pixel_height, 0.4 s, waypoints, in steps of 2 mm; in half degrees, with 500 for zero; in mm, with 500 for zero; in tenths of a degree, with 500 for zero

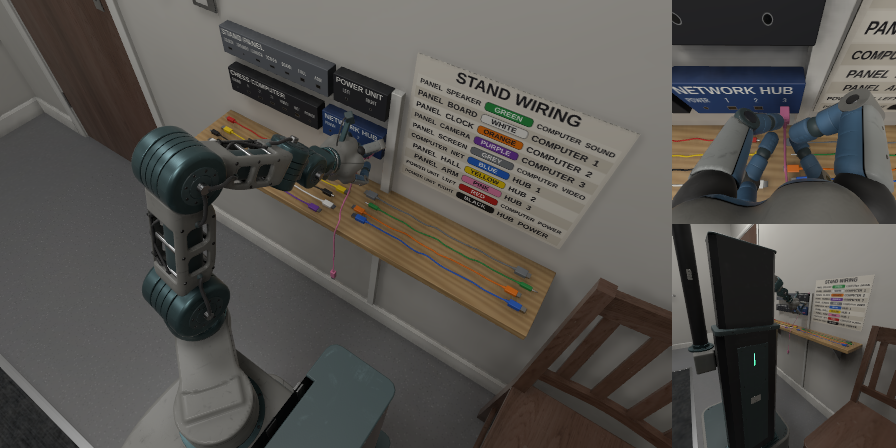R 63 761 786, 48 56 67, 35 58 -73, 18, tips 0 -13 158, 21 0 125, 0 24 157, -24 0 157. Base. Camera 1693, 0 80 61, 100 0 0

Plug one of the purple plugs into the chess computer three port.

R355168482497523502501t500500500i500500500m500500500r500500500 B500500500
